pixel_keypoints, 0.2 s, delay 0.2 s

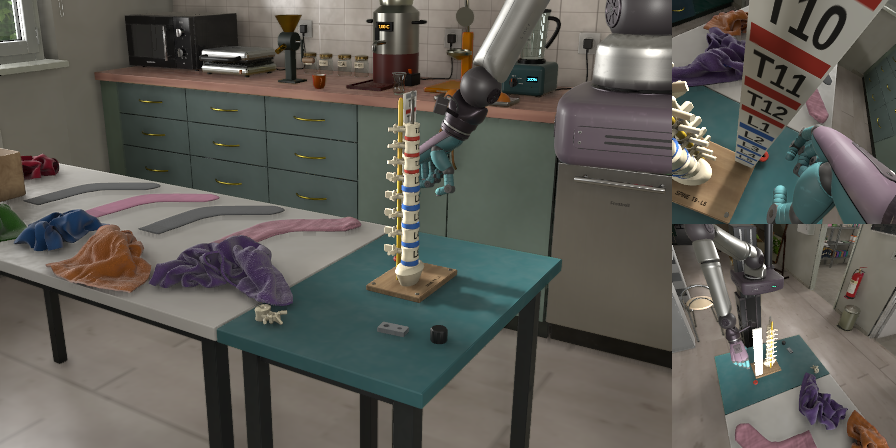R 183 -50 1494, 4 100 5, -78 0 63, 22, tips 16 21 107, 17 73 108, 6 44 75, -10 40 66, -21 39 59. Base. Camera 561, -1 -95 -32

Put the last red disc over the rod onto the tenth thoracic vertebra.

R576436529581526526558523520t500500500i500500500m500500500r500500500l500500500 B500500500
